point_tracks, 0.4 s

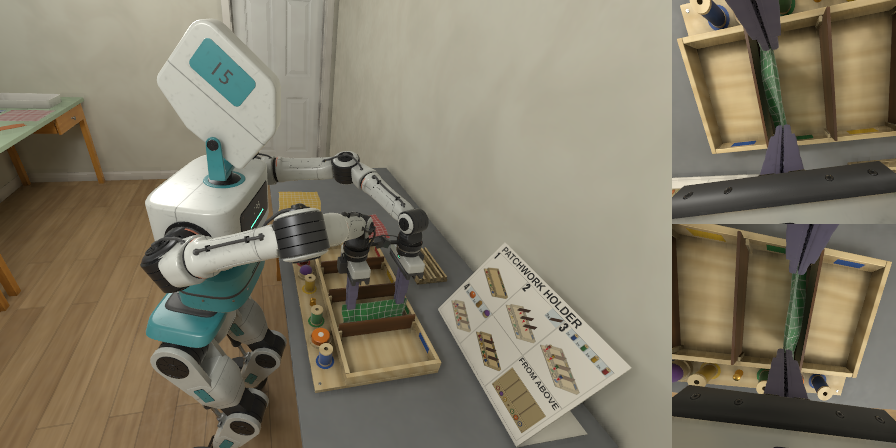R 42 229 985, -6 87 48, 22 48 -85, 2. L 188 221 1018, -6 88 48, -22 -48 85, 2. Base. Camera 803, 7 -84 -53
0: (353.1, 269.0, 0.927)
1: (348.7, 300.1, 0.995)
2: (350.7, 305.4, 0.976)
10: (404.3, 264.1, 0.961)
11: (396.8, 294.8, 1.028)
12: (399.5, 299.6, 1.009)
base: (0.000, 0.000, 0.000)

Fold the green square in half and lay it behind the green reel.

0: (349.7, 266.7, 0.958)
1: (346.2, 298.2, 1.022)
2: (348.3, 303.6, 1.000)
10: (399.7, 262.1, 0.990)
11: (393.5, 293.4, 1.052)
12: (395.9, 297.5, 1.035)
